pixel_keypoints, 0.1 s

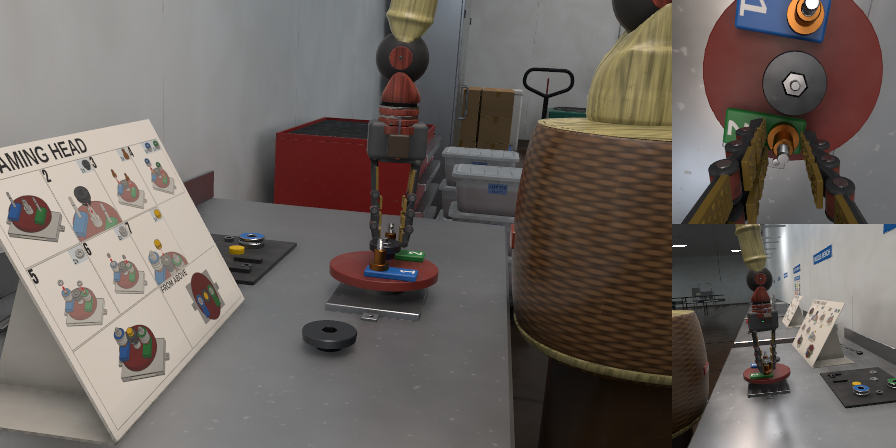R 89 12 1180, -5 97 24, -100 -5 0, 30. Camera 373, 5 -97 -23

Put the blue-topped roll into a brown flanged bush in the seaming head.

R558396499
